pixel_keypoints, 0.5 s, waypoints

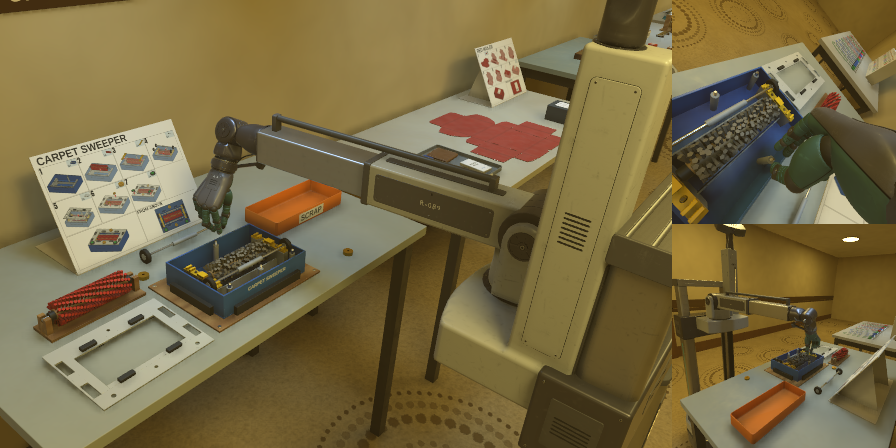R -286 2 1613, -2 77 64, -46 56 -69, 16, tips 15 32 122, 24 63 123, 7 63 123, -9 31 78, -18 32 70. Base. Camera 912, 8 -88 -48

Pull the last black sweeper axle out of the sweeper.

R402460472397506478400525475t500500500i500500500m500500500r500500499l501500500 B500500500
